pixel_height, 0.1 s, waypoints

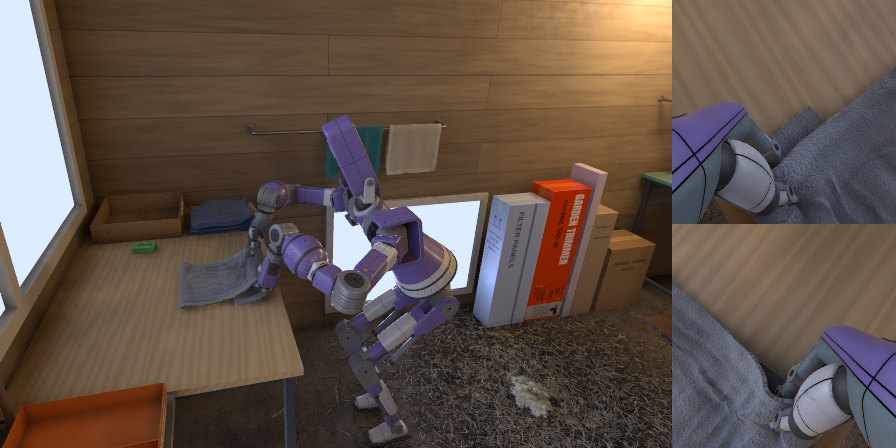R -295 789 1502, -2 67 -74, -40 67 62, 0, tips 14 39 125, 22 51 126, 3 52 126, -13 46 122. L -239 790 1300, -40 67 62, 2 -67 74, 0, tips 15 -41 124, 23 -55 127, 2 -50 126, -13 -47 121. Base. Camera 837, 1 40 92, 100 -2 0

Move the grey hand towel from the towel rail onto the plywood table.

R254254042501500498500t505537481i496477489m502489494r500500500 L261283042501500498500t505466482i496527487m503510494r500499501 B500500500
